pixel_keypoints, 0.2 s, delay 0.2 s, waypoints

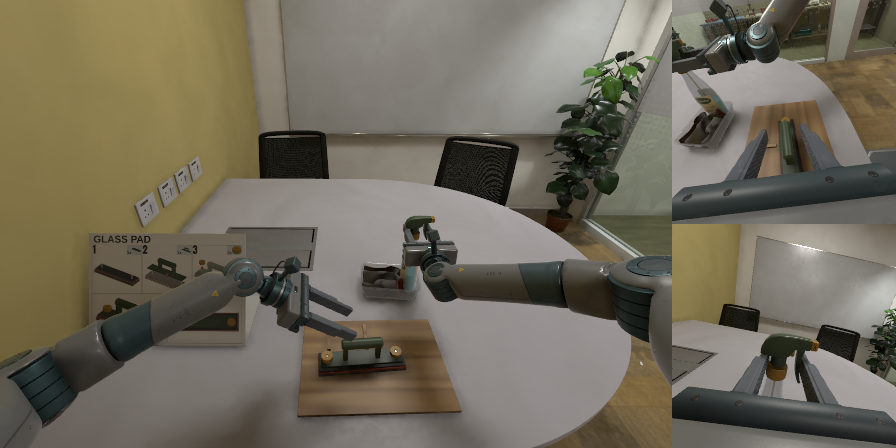R 241 13 912, 1 -45 89, 100 -4 -3, 52. L 27 222 689, 81 46 35, 9 50 -86, 60. Base. Head 0 30. Camera 697, 0 -86 -50

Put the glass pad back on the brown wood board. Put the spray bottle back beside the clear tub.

R588543509568512508588510508 L442585447492639447490599452 B500500500 E497500
